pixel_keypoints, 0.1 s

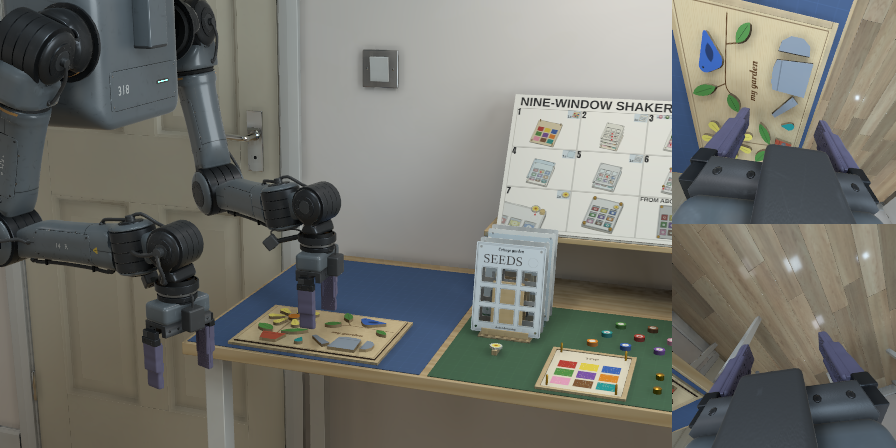R -249 234 1653, 1 96 26, -65 20 -73, 94. L -32 163 1898, 1 97 26, -36 25 -90, 94. Base. Camera 720, 0 -97 -26

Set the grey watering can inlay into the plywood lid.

R342610500371699500318732500 L478535501467643501490613501 B500500500
